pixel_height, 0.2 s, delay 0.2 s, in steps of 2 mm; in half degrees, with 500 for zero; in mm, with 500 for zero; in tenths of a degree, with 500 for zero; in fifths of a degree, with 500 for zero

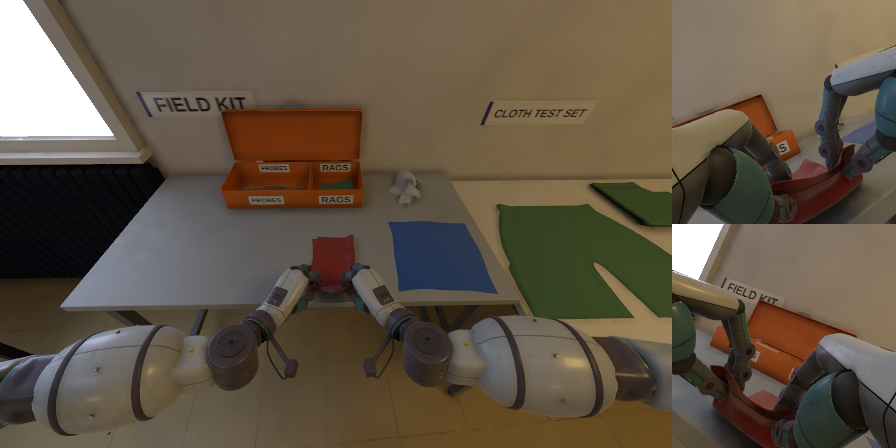R 33 572 334, -38 78 50, -23 -61 76, 0, tips 22 50 151, 29 69 154, 6 70 154. L -59 572 334, 36 77 52, -20 61 -77, 0, tips 22 -50 152, 31 -69 153, 6 -65 152. Base. Head 0 45. Camera 1448, 0 71 71, 100 0 0

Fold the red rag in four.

R348277446478500500500t502518493i500488496m500493497 L313277446478500500500t502482493i499513495m500502499 B500500500
